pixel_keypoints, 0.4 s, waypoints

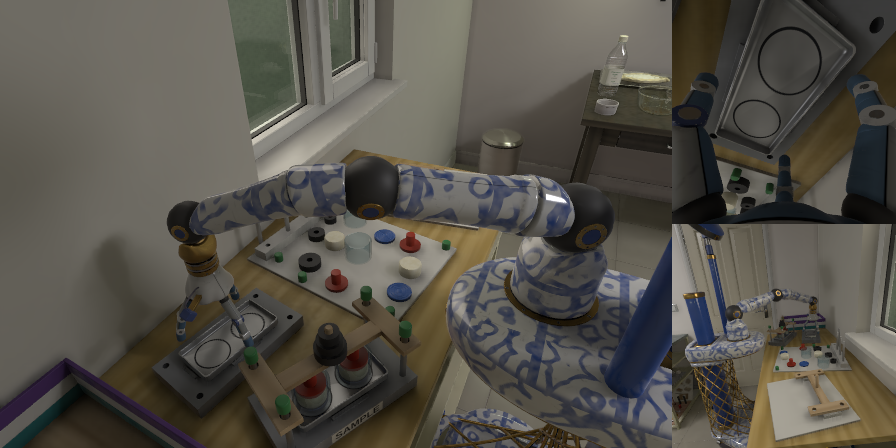R -236 203 905, 7 82 56, -77 -31 55, 142, tips 0 -84 146, 70 41 147, -71 42 146. Base. Camera 744, -5 -82 -58

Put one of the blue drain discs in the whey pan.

R372578501412670501363620501t500505500i499498500m503498500 B501500500
